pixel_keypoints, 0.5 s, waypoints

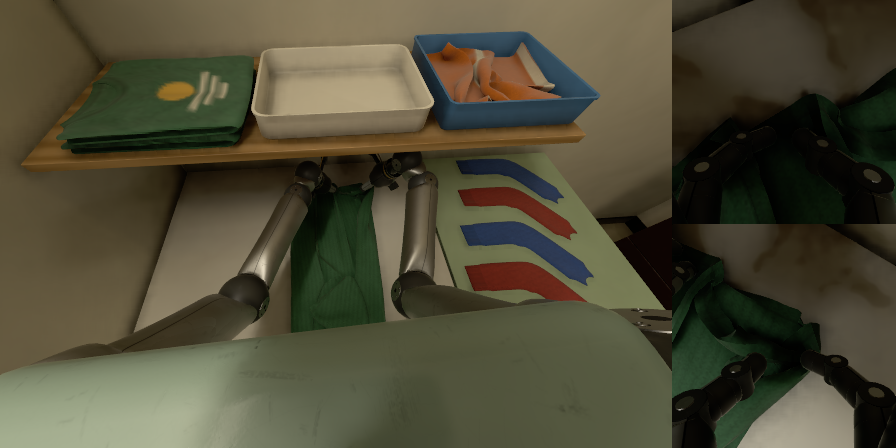R 118 -145 836, -29 10 95, 76 -58 29, 26, tips 0 -23 145, 23 102 130, 0 21 147, -23 101 130. L -46 -139 885, 13 0 99, 93 35 -12, 11, tips 0 15 145, 23 -102 129, 0 -14 147, -23 -102 130. Base. Head -6 59. Camera 1457, 0 -52 -86

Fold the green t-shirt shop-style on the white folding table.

R551418543527449514531432528t500500500i500500500m500500500r500501499 L480436502492447501482442502t500502501i500500500m500500500r500499499 B500500500
